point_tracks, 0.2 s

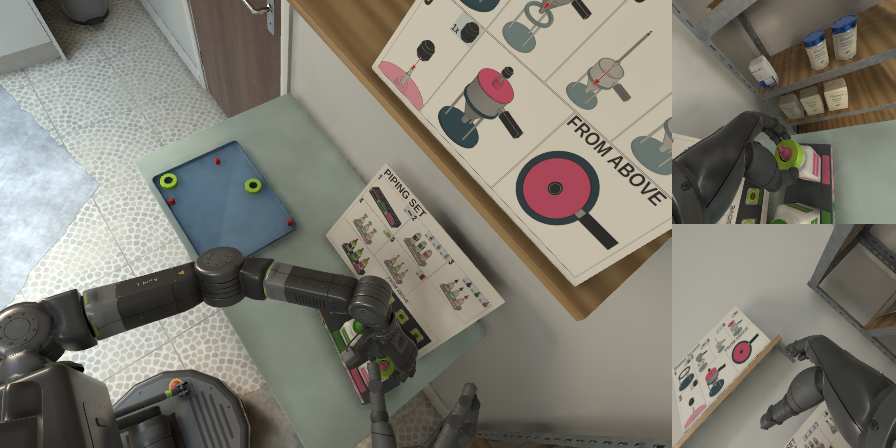R 104 195 496, 22 -91 35, 96 15 -22, 96, tips 15 -12 123, 21 106 124, 4 106 125, -13 107 122, -28 104 102. L 106 310 880, -20 53 82, -84 -52 14, 40, tips 15 -18 124, 24 -74 125, 6 -73 125, -10 -42 56, -22 -42 51. Base. Camera 1067, 13 -44 -89
0: (403.6, 493.1, 0.454)
1: (373.0, 370.7, 0.509)
2: (468.2, 393.1, 0.483)
3: (0.015, -0.012, 0.123)
4: (0.021, 0.106, 0.124)
5: (0.004, 0.106, 0.125)
6: (-0.013, 0.107, 0.122)
7: (-0.028, 0.104, 0.102)
10: (401.9, 349.5, 0.781)
11: (371.8, 356.8, 0.884)
12: (395.4, 372.5, 0.876)
13: (0.015, -0.018, 0.124)
14: (0.024, -0.074, 0.125)
15: (0.006, -0.073, 0.125)
16: (-0.010, -0.042, 0.056)
17: (-0.022, -0.042, 0.051)
base: (0.000, 0.000, 0.000)

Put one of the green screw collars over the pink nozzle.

0: (403.6, 493.0, 0.454)
1: (373.1, 370.7, 0.509)
2: (468.2, 393.0, 0.483)
10: (400.8, 351.0, 0.783)
11: (373.7, 359.9, 0.885)
12: (391.7, 371.8, 0.879)
13: (0.017, -0.040, 0.119)
14: (0.023, -0.062, 0.123)
15: (0.006, -0.062, 0.122)
16: (-0.011, -0.041, 0.057)
